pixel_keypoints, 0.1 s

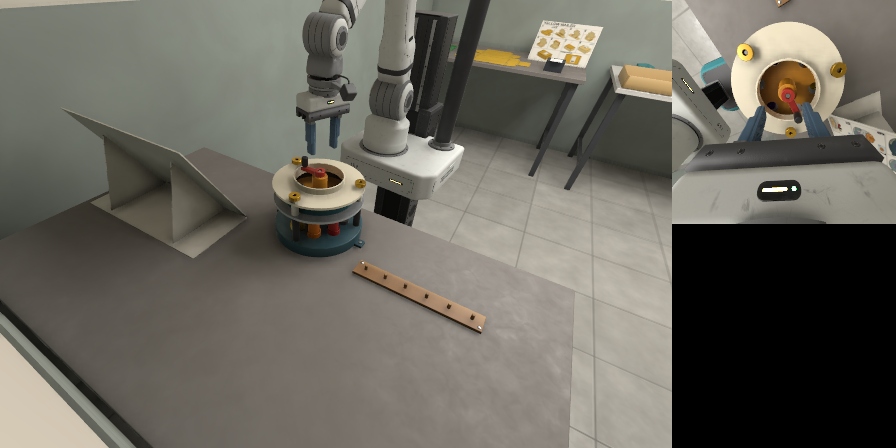R -31 -182 753, -5 78 63, -78 36 -51, 53. Base. Camera 578, 5 -77 -63

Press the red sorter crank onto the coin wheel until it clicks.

R493264479510342495471357467
